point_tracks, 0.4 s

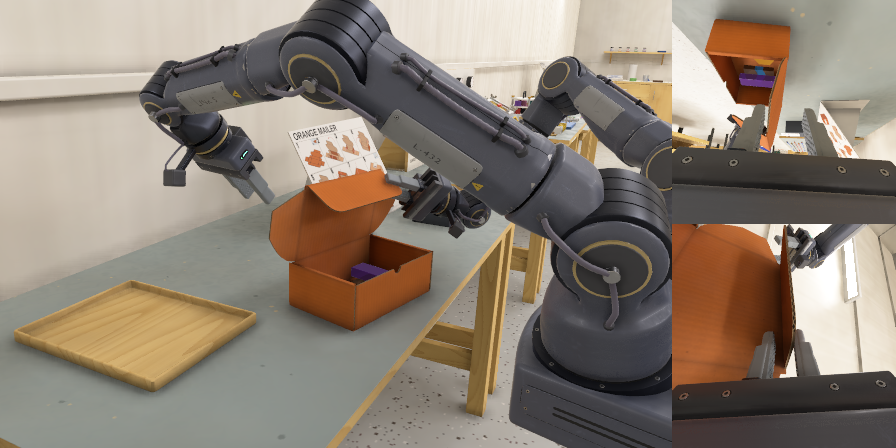R 101 -79 1138, -85 -21 -48, 50 -60 -62, 19. L -132 -52 951, 42 57 70, -75 -21 62, 40. Base. Camera 462, 2 -96 -29
0: (432.9, 196.9, 1.196)
1: (380.7, 189.4, 1.151)
2: (391.7, 176.6, 1.126)
10: (213.9, 142.9, 0.867)
11: (243.4, 188.6, 0.970)
12: (267.8, 194.8, 0.932)
base: (0.000, 0.000, 0.000)

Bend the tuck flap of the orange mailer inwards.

0: (437.1, 194.7, 1.194)
1: (383.4, 190.7, 1.153)
2: (394.4, 174.6, 1.127)
10: (213.8, 143.0, 0.867)
11: (243.3, 188.7, 0.970)
12: (267.8, 195.0, 0.933)
